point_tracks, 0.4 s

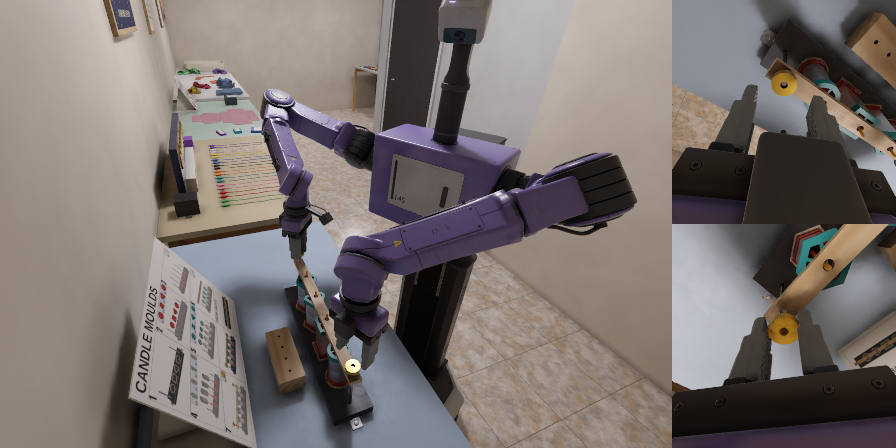R -104 76 926, -2 85 52, -29 49 -82, 29. L 36 238 625, -3 85 52, -73 -38 57, 51. Base. Camera 718, 3 -85 -52
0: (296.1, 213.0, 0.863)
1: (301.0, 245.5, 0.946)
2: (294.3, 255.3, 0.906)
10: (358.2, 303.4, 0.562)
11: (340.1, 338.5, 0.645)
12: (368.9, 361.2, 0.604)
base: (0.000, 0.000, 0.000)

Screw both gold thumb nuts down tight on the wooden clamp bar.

0: (297.0, 217.3, 0.869)
1: (299.9, 252.0, 0.940)
2: (297.1, 256.2, 0.924)
10: (358.2, 303.5, 0.562)
11: (340.1, 338.5, 0.645)
12: (368.9, 361.2, 0.604)
